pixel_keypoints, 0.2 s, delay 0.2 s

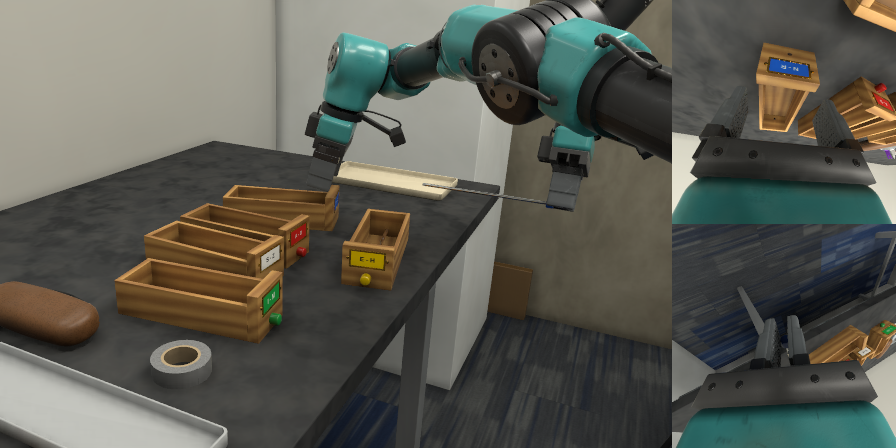R 343 -35 925, -23 97 -3, -40 -13 -91, 12. L -20 -85 1026, -27 89 37, -15 35 -93, 82. Camera 1163, 3 -93 -36

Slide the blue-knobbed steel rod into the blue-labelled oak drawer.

R739354503722468491721464502 L506345507482458508492432507
